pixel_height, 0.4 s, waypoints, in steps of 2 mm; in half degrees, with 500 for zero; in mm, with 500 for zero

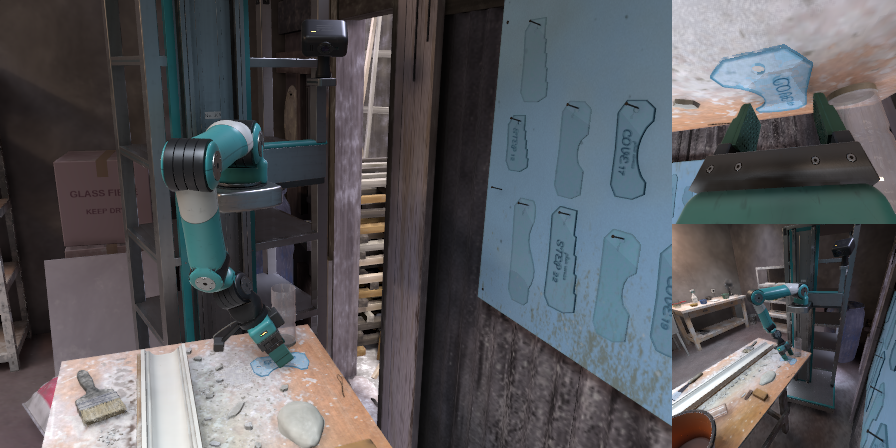R -120 616 1100, 49 85 18, -34 0 94, 67. Camera 1409, 0 28 96, 100 -1 0

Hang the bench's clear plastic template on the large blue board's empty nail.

R281352393500500501500
